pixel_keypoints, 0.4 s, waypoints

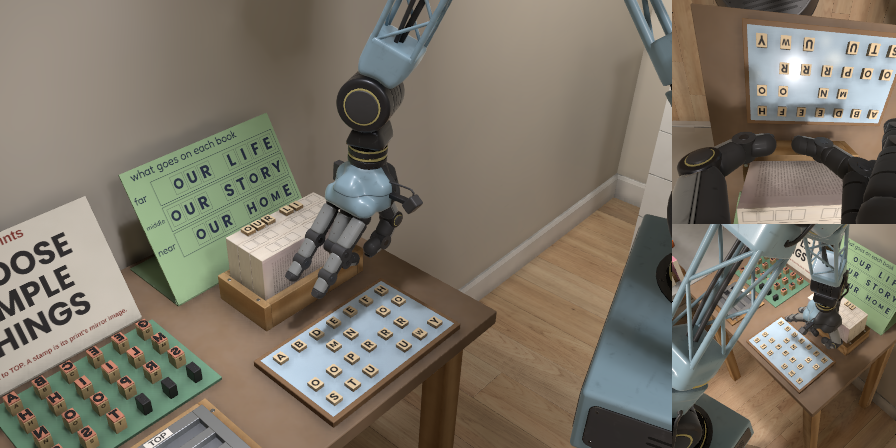R 41 55 1223, -3 85 52, -71 35 -62, 18, tips 0 -22 157, 30 124 157, 0 19 160, -30 122 159. Camera 1608, -2 -83 -56

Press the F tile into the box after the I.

R530499517536583518519599516t500500500i500501500m500500500r500503497
